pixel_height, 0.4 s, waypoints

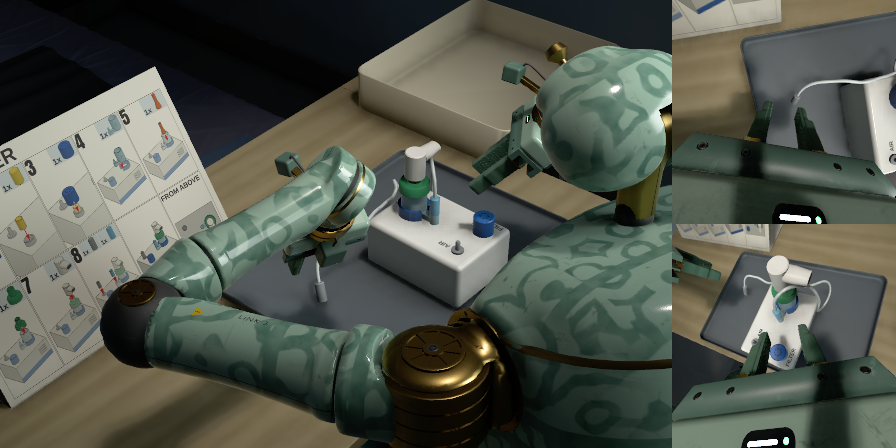R 179 887 1270, -68 72 12, 18 1 98, 40. L -59 943 1157, -19 88 42, 91 1 41, 32. Base. Camera 1053, -2 61 79, 100 2 0

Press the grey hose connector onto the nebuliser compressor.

R513159177493525485500 L324269076504497502500 B500500500
